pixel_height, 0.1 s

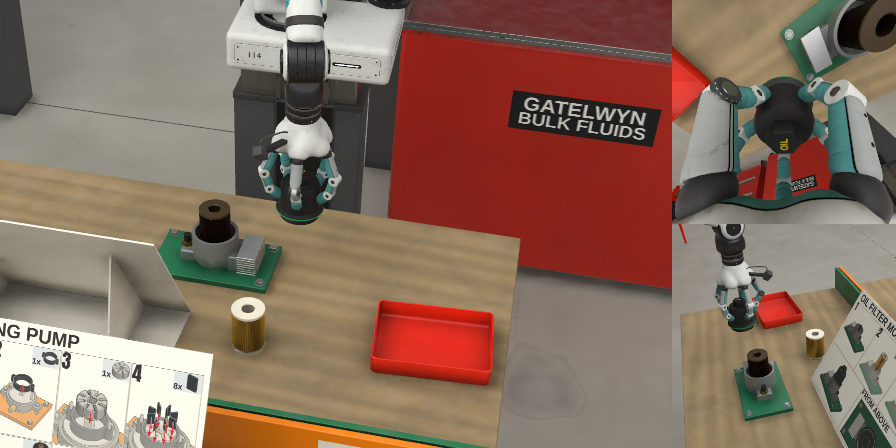R -18 1121 1600, -1 100 0, 14 0 99, 63, tips 0 -39 146, 37 -12 146, 24 32 146, -24 32 146, -37 -12 146. Base. Camera 1304, 2 60 80, 100 -4 0

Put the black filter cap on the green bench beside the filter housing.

R312212136500494499485t500529486i459512477m475467478r526466477l540512478 B500500500
